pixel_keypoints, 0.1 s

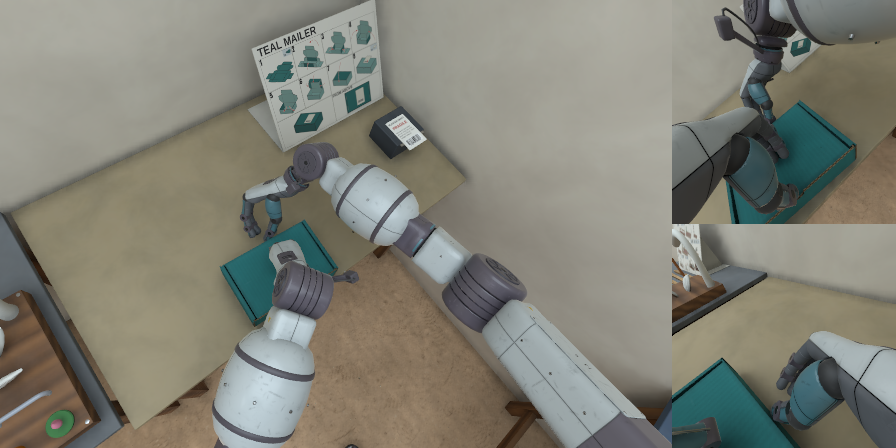R -195 21 952, -17 87 45, -90 -32 28, 20, tips 22 35 154, 30 76 154, 6 76 154. L -104 126 870, -8 51 86, 43 79 -43, 44, tips 22 -27 153, 30 -90 154, 6 -93 154. Base. Camera 950, 16 -40 -90

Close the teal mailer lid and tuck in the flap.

R428447500429514501418508499t499504499 L454545502461599499450560504t499505501i501496501m500498501 B500500500
